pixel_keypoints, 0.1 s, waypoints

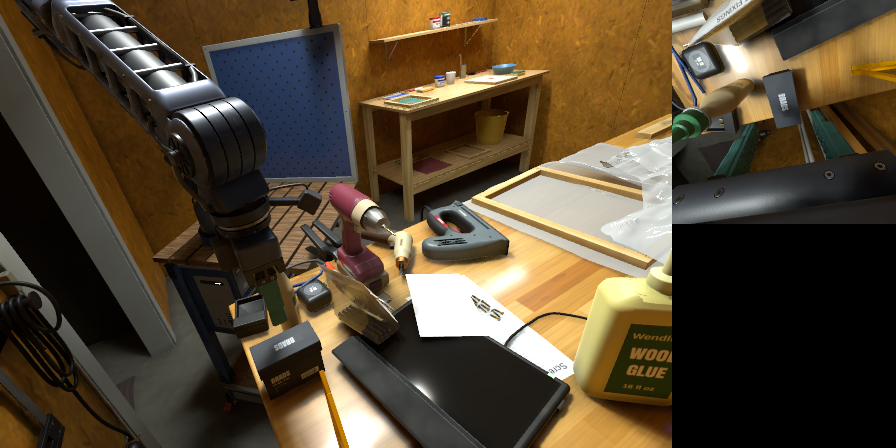R -93 105 470, 15 86 49, 45 39 -81, 66. Camera 1396, -14 -86 -49

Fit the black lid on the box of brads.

R409496495424582496442634495
